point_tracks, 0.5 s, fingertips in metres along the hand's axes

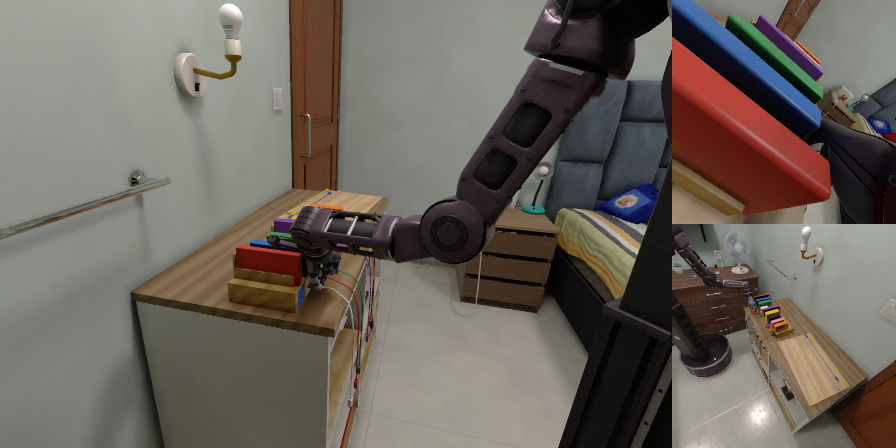R -43 136 798, -7 93 36, 29 -33 90, 11, tips 11 28 104, 20 50 104, 5 53 105, -8 36 47, -18 35 43. Base. Camera 1214, 3 -94 -34
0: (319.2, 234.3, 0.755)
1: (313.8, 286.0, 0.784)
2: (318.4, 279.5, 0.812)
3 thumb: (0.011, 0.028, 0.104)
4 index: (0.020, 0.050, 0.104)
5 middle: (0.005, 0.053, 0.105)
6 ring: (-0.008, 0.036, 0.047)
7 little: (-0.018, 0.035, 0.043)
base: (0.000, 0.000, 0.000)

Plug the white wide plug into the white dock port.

0: (317.2, 234.7, 0.751)
1: (312.8, 285.5, 0.786)
2: (315.8, 281.2, 0.804)
3 thumb: (0.018, 0.057, 0.091)
4 index: (0.017, 0.036, 0.099)
5 middle: (0.004, 0.041, 0.100)
7 little: (-0.018, 0.034, 0.044)
